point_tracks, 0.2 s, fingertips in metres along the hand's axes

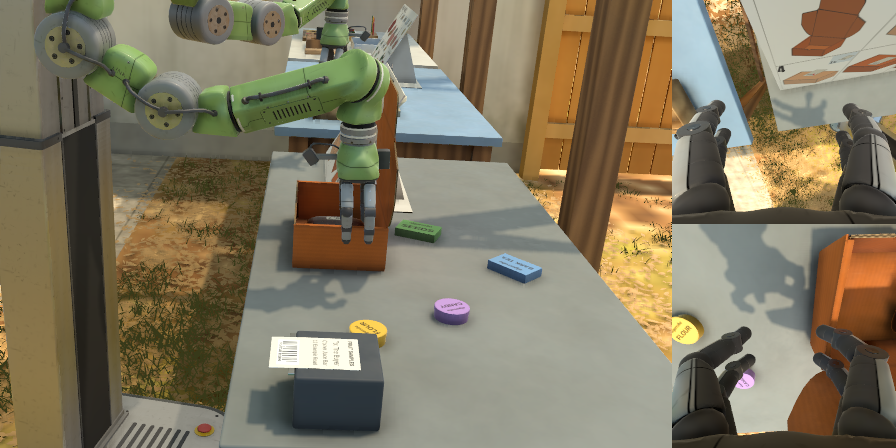R 34 2 1315, -1 92 39, -3 -39 92, 72, tips 18 -44 147, 18 44 146, -18 44 146, -18 -44 147. L -9 -376 2020, -6 93 36, -17 34 -92, 126, tips 18 74 147, 18 -74 147, -18 -74 147, -18 74 147. Base. Camera 1384, 6 -93 -36
0: (356.7, 157.1, 1.269)
1: (356.5, 234.9, 1.273)
2: (353.8, 213.9, 1.358)
3 thumb: (0.018, -0.044, 0.147)
4 index: (0.018, 0.044, 0.146)
5 middle: (-0.018, 0.044, 0.146)
6 ring: (-0.018, -0.044, 0.147)
10: (334.5, 33.1, 1.977)
11: (326.7, 84.6, 1.952)
12: (336.4, 75.2, 2.087)
13 thumb: (0.018, 0.074, 0.147)
14 index: (0.018, -0.074, 0.147)
15 middle: (-0.018, -0.074, 0.147)
16 ring: (-0.018, 0.074, 0.147)
base: (0.000, 0.000, 0.000)

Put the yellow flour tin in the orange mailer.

0: (359.9, 169.0, 1.226)
1: (360.4, 249.6, 1.228)
2: (357.4, 227.7, 1.314)
3 thumb: (0.018, -0.043, 0.146)
4 index: (0.018, 0.045, 0.146)
5 middle: (-0.018, 0.045, 0.146)
10: (334.6, 33.1, 1.977)
11: (326.8, 84.7, 1.952)
12: (336.5, 75.1, 2.087)
